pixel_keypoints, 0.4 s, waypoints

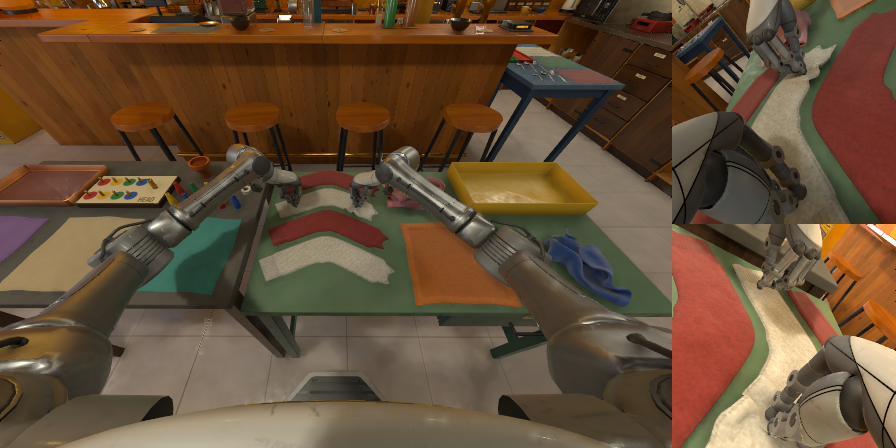R 86 -75 818, 0 64 77, -88 -37 30, 0, tips 18 50 135, 26 60 137, 6 51 135, -12 52 132. L -157 -79 813, 0 64 77, -90 34 -28, 0, tips 19 -52 131, 29 -55 135, 6 -49 132, -11 -55 131. Base. Head 0 50. Camera 1398, 0 -64 -77

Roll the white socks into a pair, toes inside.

R526428498525468498520465498t499491499i498495498m501505500r500506500 L451425498453467496460464500t498515502i498492501m501489503r500494500 B500500500
